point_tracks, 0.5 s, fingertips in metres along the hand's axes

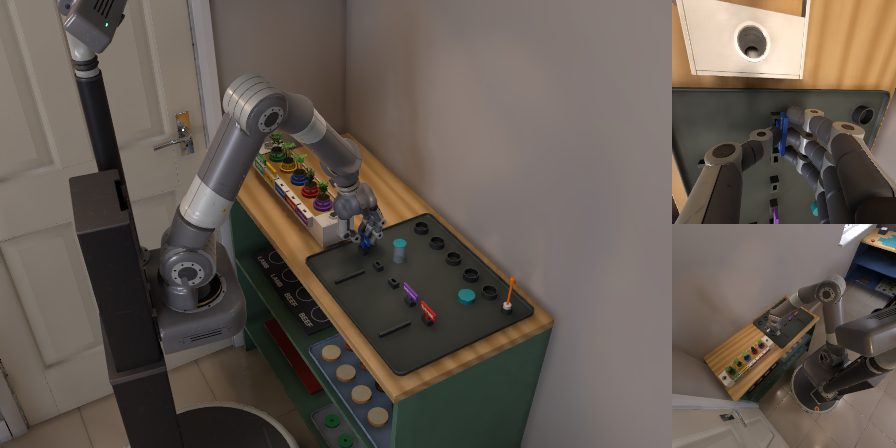R 74 27 1946, 23 68 70, 84 -50 21, 2, tips 0 -15 176, 30 12 178, 0 10 178, -30 9 178. Base. Camera 1309, 0 -78 -62
0: (353.1, 202.3, 1.862)
1: (359.0, 235.1, 1.943)
2: (365.7, 231.1, 1.948)
3 thumb: (0.000, -0.015, 0.176)
4 index: (0.030, 0.012, 0.178)
5 middle: (0.000, 0.010, 0.178)
6 ring: (-0.030, 0.009, 0.178)
base: (0.000, 0.000, 0.000)

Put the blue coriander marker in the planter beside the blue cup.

0: (319.4, 183.0, 1.825)
1: (329.9, 215.6, 1.909)
2: (336.1, 211.4, 1.912)
3 thumb: (0.000, -0.006, 0.172)
4 index: (0.030, 0.008, 0.176)
5 middle: (0.000, 0.006, 0.177)
6 ring: (-0.030, 0.005, 0.176)
